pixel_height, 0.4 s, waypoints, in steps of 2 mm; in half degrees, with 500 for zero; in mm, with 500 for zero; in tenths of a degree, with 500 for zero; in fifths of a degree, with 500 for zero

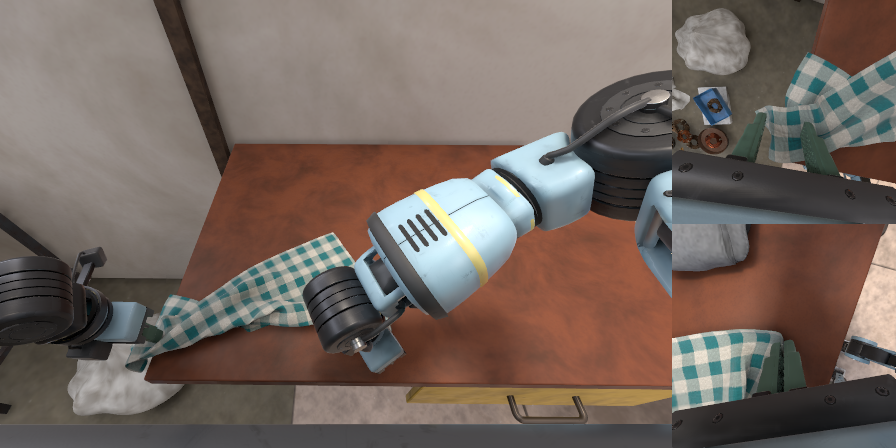R 75 501 176, 33 93 18, 49 -1 -87, 3. L -324 494 174, -2 99 17, 100 2 0, 43. Base. Head 0 50. Camera 1344, 0 77 64, 100 0 0

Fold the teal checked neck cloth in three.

R380335421500500500503 L136323437497509501500 B500500500
